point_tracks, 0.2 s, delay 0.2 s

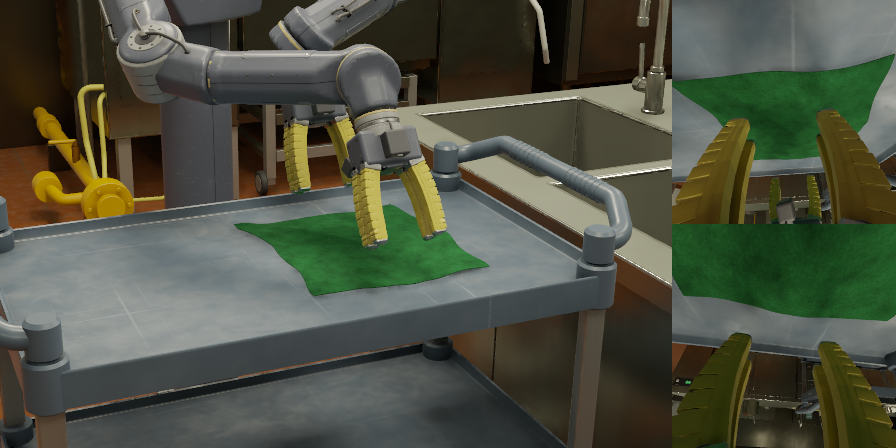R 96 19 1554, 22 96 -17, 90 -14 40, 71. L -14 -61 1778, 17 98 -4, 91 -14 40, 71. Camera 1466, 1 -94 -35
0: (384.3, 154.8, 1.574)
1: (375.3, 241.7, 1.536)
2: (432.7, 232.2, 1.572)
10: (313.3, 110.3, 1.783)
11: (352.1, 180.7, 1.796)
12: (300.2, 188.1, 1.760)

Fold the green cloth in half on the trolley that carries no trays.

0: (384.2, 169.5, 1.583)
1: (375.5, 256.2, 1.545)
2: (432.2, 246.5, 1.581)
10: (312.6, 123.7, 1.791)
11: (351.1, 193.7, 1.804)
12: (299.7, 201.2, 1.768)
